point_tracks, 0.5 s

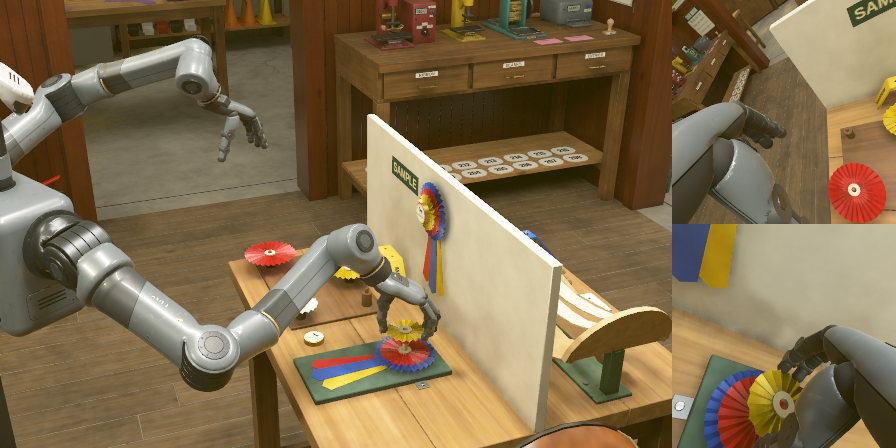R 139 205 1685, 1 90 44, 100 -1 -1, 69, tips 17 4 123, 27 89 125, 6 91 125, -16 83 121. L -215 -170 1923, 2 90 43, -67 33 -67, 96, tips 17 13 122, 29 -106 123, 6 -107 125, -18 -107 121. Base. Camera 990, -2 -90 -43
0: (405.8, 273.0, 1.633)
1: (382.1, 325.6, 1.686)
2: (426.6, 325.3, 1.685)
3: (0.017, 0.004, 0.123)
4: (0.027, 0.089, 0.125)
5: (0.006, 0.091, 0.125)
6: (-0.016, 0.083, 0.121)
10: (237.3, 97.5, 1.871)
11: (221.6, 155.4, 1.884)
12: (259.4, 141.5, 1.962)
13: (0.017, 0.013, 0.122)
14: (0.029, -0.106, 0.123)
15: (0.006, -0.107, 0.125)
16: (-0.018, -0.107, 0.121)
base: (0.000, 0.000, 0.000)

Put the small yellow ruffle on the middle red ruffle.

0: (405.9, 282.3, 1.641)
1: (386.2, 334.5, 1.693)
2: (423.2, 334.2, 1.692)
3: (0.018, 0.016, 0.123)
4: (0.026, 0.081, 0.125)
5: (0.006, 0.086, 0.124)
10: (237.3, 97.5, 1.872)
11: (221.6, 155.4, 1.885)
12: (259.3, 141.5, 1.962)
